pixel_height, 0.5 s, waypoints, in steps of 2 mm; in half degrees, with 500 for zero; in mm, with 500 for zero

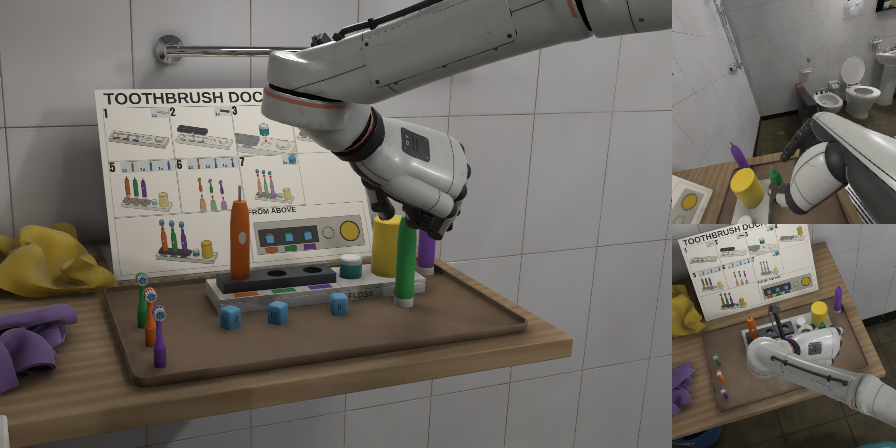R 105 246 1005, -1 72 70, 100 0 1, 23, tips 21 36 177, 22 98 178, 9 62 105, -14 57 94, -30 55 84. Camera 1190, 1 26 97, 100 -3 0

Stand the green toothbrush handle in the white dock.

R408229456499500500501t500500500i500500500m500500500r500500499l500500500
